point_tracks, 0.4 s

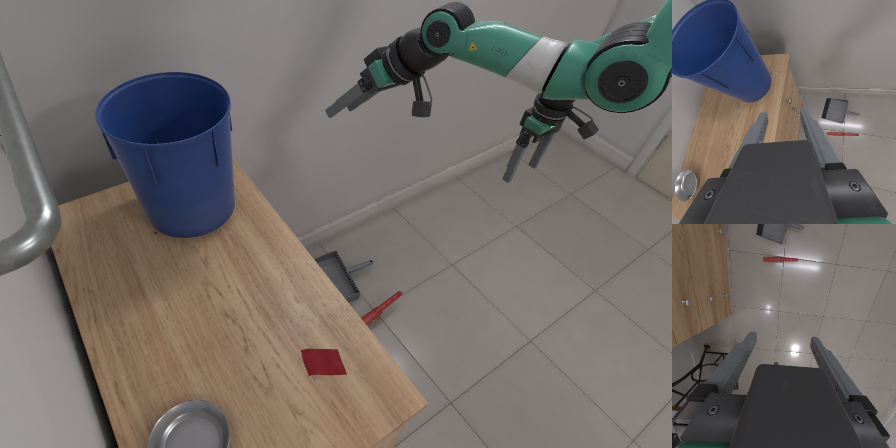R 410 -121 971, -6 67 74, 81 -40 42, 80. L 13 -216 814, -61 27 75, 65 -37 66, 48. Base. Camera 747, 6 -67 -74
0: (542.7, 122.5, 0.882)
1: (505.9, 176.1, 0.950)
2: (534.6, 160.4, 0.992)
10: (387.2, 72.5, 0.724)
11: (353.4, 102.9, 0.836)
12: (329.9, 110.2, 0.791)
base: (0.000, 0.000, 0.000)

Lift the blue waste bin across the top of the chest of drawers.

0: (542.8, 122.5, 0.882)
1: (506.0, 176.1, 0.950)
2: (534.8, 160.4, 0.992)
10: (372.5, 60.0, 0.718)
11: (338.5, 91.7, 0.828)
12: (314.6, 98.2, 0.782)
